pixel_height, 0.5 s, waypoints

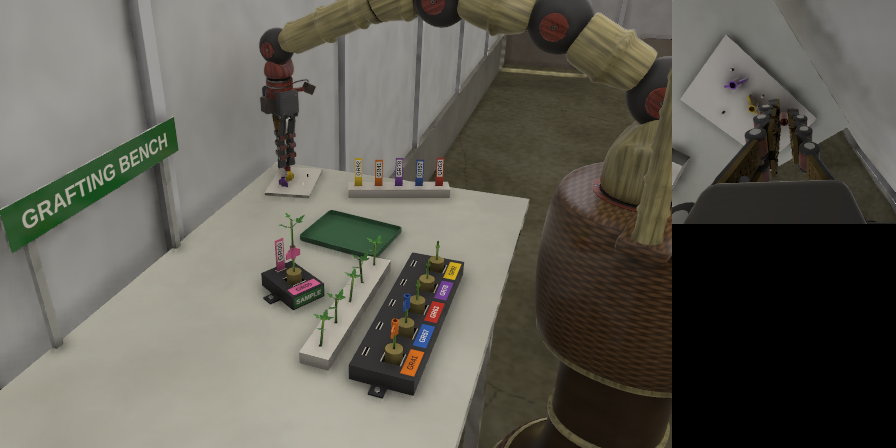R -139 617 1486, 0 100 0, -58 0 82, 9. Base. Camera 669, -1 48 88, 100 1 0

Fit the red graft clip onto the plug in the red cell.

R293142120499513501497 B500500500
